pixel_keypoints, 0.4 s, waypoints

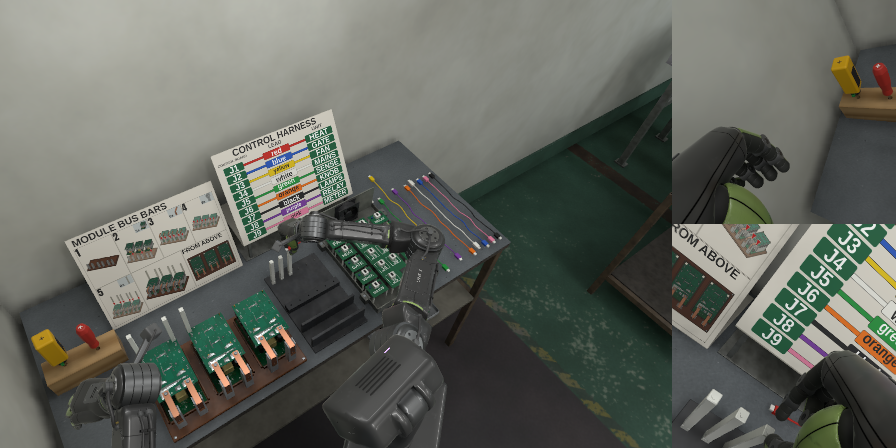R -141 73 1472, -6 63 77, -58 -65 49, 5, tips 15 33 123, 16 62 124, 7 44 73, -10 40 65, -21 39 59. L -422 347 926, -5 63 78, 99 13 -5, 65, tips 15 -6 124, 21 -87 125, 4 -87 125, -13 -87 122, -28 -90 109. Base. Camera 1339, 5 -63 -78

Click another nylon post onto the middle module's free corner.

R452505515455545515451540512t500504500i500496500m499500499r499500500l500501500 L256737500301777500254767500t500500500m500500500r500500500l501500500 B500500500
